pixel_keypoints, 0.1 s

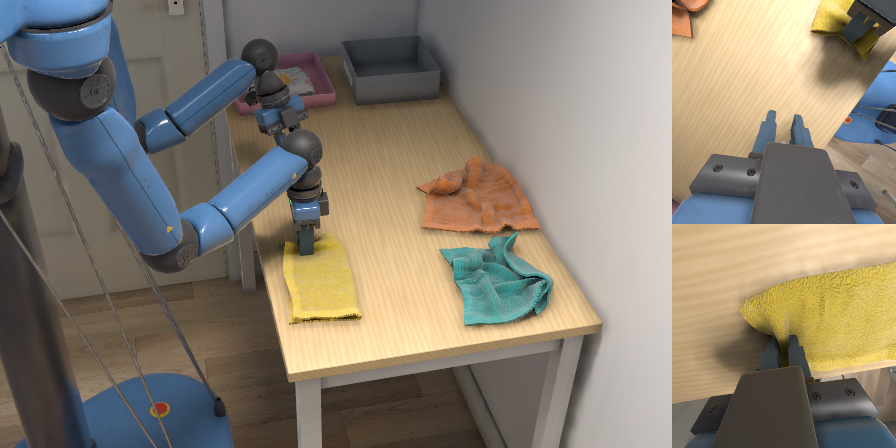R -60 42 1745, 1 80 60, 16 59 -79, 17. L -84 -142 1854, 31 86 40, -82 45 -34, 24. Base. Camera 1093, 0 -80 -60

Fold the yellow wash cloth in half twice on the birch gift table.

R467458501468525500469539503 L441321500 B500500500
